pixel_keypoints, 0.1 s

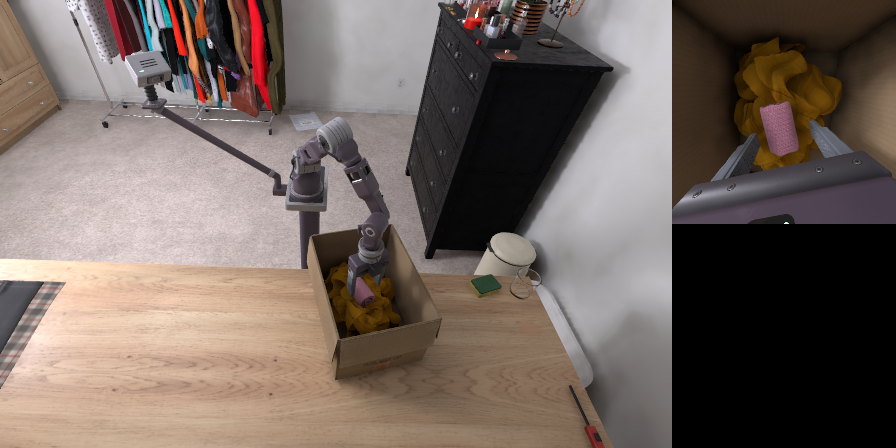R 89 191 1073, -4 72 69, 88 -30 37, 84. Camera 1038, 4 -72 -69

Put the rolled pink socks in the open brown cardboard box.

R532530468511581469543561473
